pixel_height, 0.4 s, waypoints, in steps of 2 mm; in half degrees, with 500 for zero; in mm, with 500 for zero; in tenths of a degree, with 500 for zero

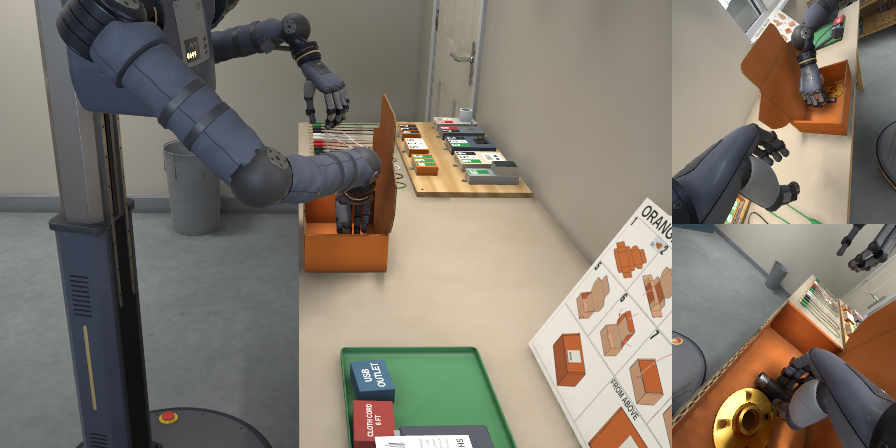R 35 643 1419, 0 100 0, -9 0 100, 21, tips 15 30 124, 21 67 126, 4 66 125, -13 64 122, -27 64 109. L -23 468 1687, 0 100 1, -72 0 70, 38, tips 15 -20 124, 21 -74 125, 4 -74 125, -13 -74 122, -27 -76 109. Base. Camera 1505, 1 40 92, 100 -3 0

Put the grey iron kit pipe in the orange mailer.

R343240428500500500507t499492501i500499499m500499500r500499500l500499500 L320120519500500500499t500500500i500499500m500500500r500500500l500500500 B500500500
